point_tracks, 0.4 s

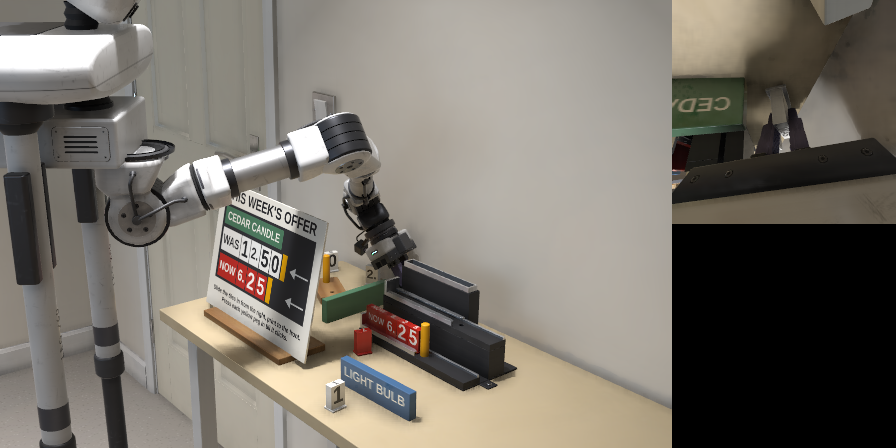R 163 137 1918, 49 87 -6, 56 -25 79, 13. Base. Camera 753, 0 -95 -31
0: (384.5, 238.4, 1.926)
1: (408.7, 290.6, 1.905)
2: (416.5, 285.7, 1.931)
base: (0.000, 0.000, 0.000)

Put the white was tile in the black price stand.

0: (384.9, 225.6, 1.915)
1: (410.7, 277.0, 1.899)
2: (415.4, 274.2, 1.915)
